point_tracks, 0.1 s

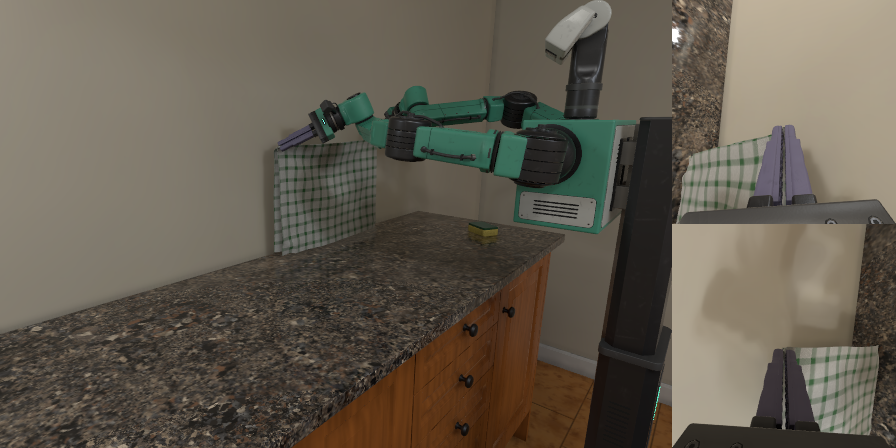R 146 -296 1472, -43 36 83, 42 89 -17, 3. L -144 -216 1155, -90 43 8, -42 -89 17, 3. Camera 405, 0 -97 -24
0: (395.8, 118.9, 1.372)
1: (375.3, 135.5, 1.473)
2: (378.1, 141.1, 1.470)
10: (321.6, 124.4, 1.145)
11: (280.8, 140.8, 1.157)
12: (284.1, 147.9, 1.153)

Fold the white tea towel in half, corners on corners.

0: (395.8, 118.9, 1.372)
1: (375.3, 135.4, 1.473)
2: (378.2, 141.1, 1.470)
10: (321.6, 124.4, 1.145)
11: (280.7, 140.6, 1.157)
12: (284.2, 148.0, 1.153)
